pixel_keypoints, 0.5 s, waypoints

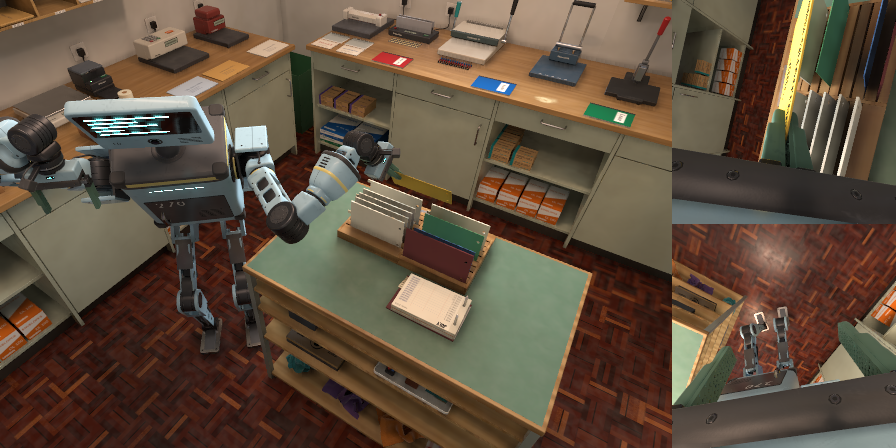R -670 -47 1113, 0 72 69, -99 11 -11, 110. L 201 -158 1419, 65 37 67, -42 90 -9, 1. Base. Camera 1166, 0 -72 -69

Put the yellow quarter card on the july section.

R216414500 L540493423569496423571491418
